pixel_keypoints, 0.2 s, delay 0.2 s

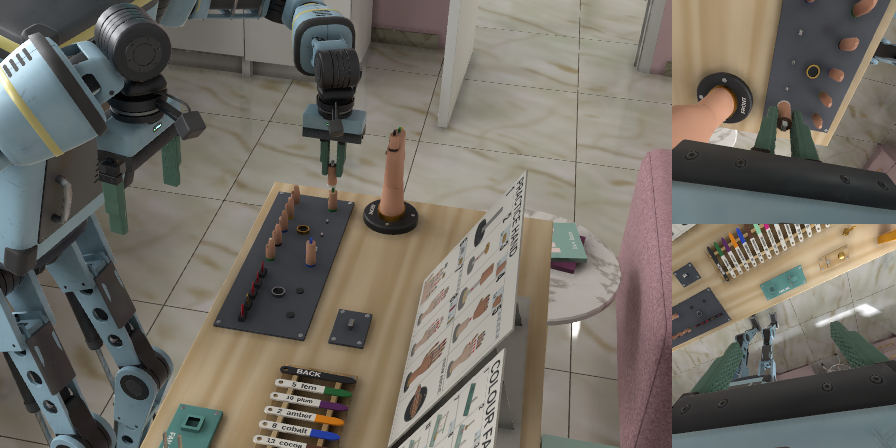R -234 -31 1230, -3 83 56, -39 50 -77, 110. L -6 -105 1899, -4 83 56, -98 -15 16, 16. Base. Camera 1100, 3 -83 -56

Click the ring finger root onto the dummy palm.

R303332500 L525272478516358478527360479 B500500500
